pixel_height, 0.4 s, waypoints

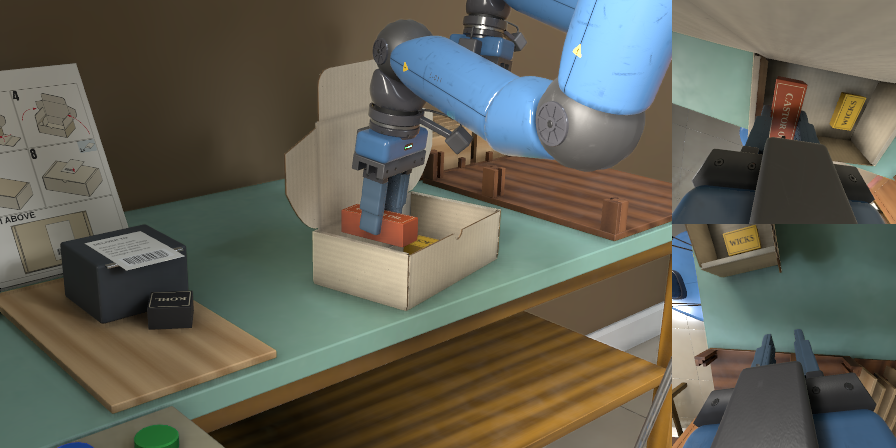R 213 294 1441, -16 97 -21, -79 0 62, 30. L 59 371 1138, -11 99 9, 61 0 79, 35. Base. Camera 466, 0 32 95, 100 0 0

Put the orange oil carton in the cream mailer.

R468114172 L379260036500501500498 B500500500
